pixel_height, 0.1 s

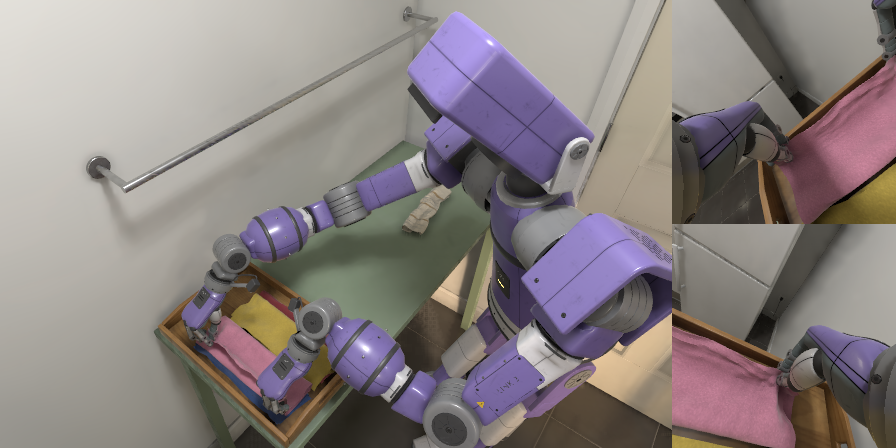R -313 911 608, 0 100 -5, -75 -3 -66, 0, tips 14 44 124, 22 52 126, 3 50 126, -13 48 122. L -140 911 463, -3 100 -1, 75 3 66, 0, tips 15 -43 126, 23 -53 126, 4 -49 126, -13 -48 122. Base. Camera 972, -1 68 74, 100 2 0

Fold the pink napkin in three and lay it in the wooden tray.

R207340060500500500517t501485500i499514501m501514499r499520502 L275399060500500500517t500513499i499488500m501485500r499484500 B500500500
